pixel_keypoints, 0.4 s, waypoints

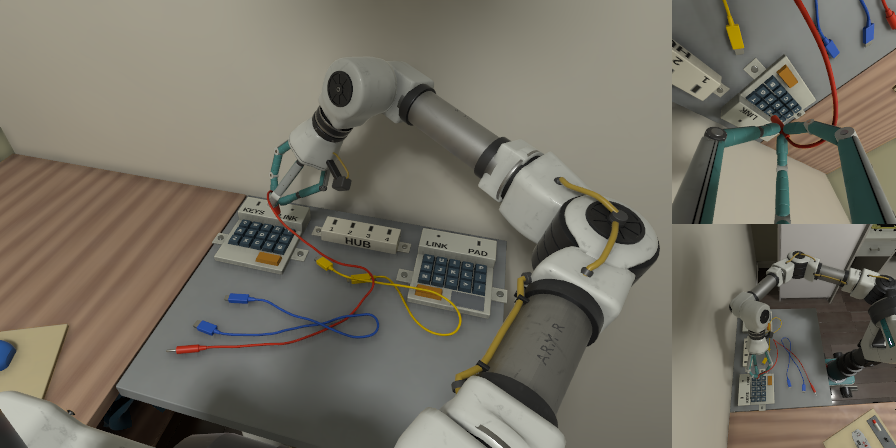R -109 -47 870, -48 49 73, -88 -25 -41, 6, tips 0 -13 199, 9 1 197, -7 1 197. Base. Camera 673, -2 -75 -67

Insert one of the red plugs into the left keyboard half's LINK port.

R476382570457440566449430577t500501500i486498495m513499495 B500500500
